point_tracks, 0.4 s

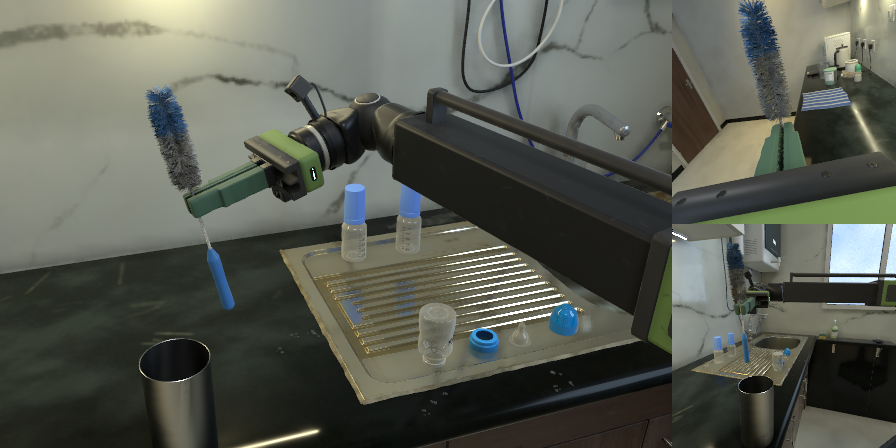R -163 -25 812, -82 43 -38, -54 -37 76, 4. Camera 667, 0 -89 -45
0: (283.1, 161.7, 0.857)
1: (200.8, 205.4, 0.803)
2: (193.1, 198.4, 0.821)

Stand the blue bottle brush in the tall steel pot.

0: (245.8, 178.7, 0.788)
1: (151.9, 222.3, 0.729)
2: (143.8, 213.8, 0.747)
